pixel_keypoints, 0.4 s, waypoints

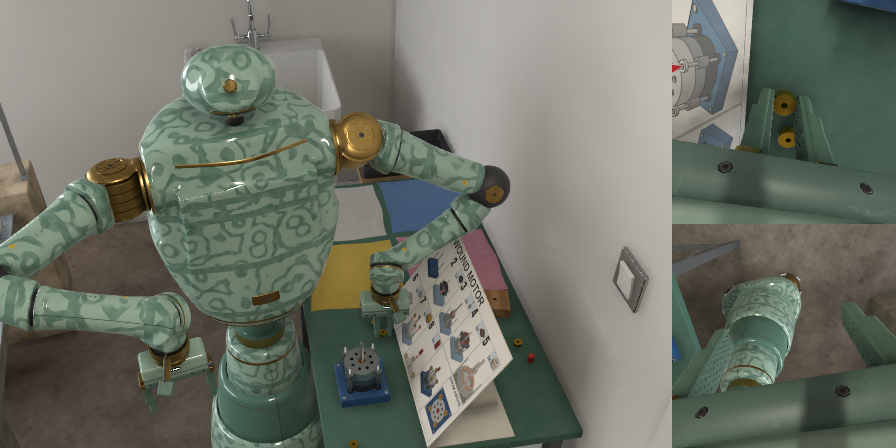R -279 315 1299, 3 77 64, -94 23 -24, 98. L 115 261 1744, 0 77 64, -100 6 -6, 19. Base. Camera 1335, -2 -77 -63

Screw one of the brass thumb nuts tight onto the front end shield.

L542590435534646438548644438 B500500500
